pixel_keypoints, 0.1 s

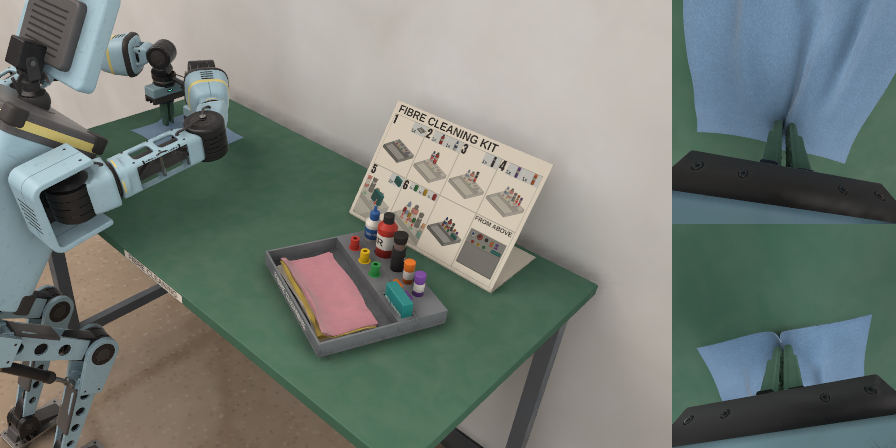R -373 -237 1936, -5 82 56, -68 39 -63, 2. L -509 -313 2035, -6 83 56, -67 39 -64, 7. Base. Camera 920, 6 -83 -56

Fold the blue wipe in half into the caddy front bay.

R368320501375374502367379499 L329290501331347502335344499 B500500500
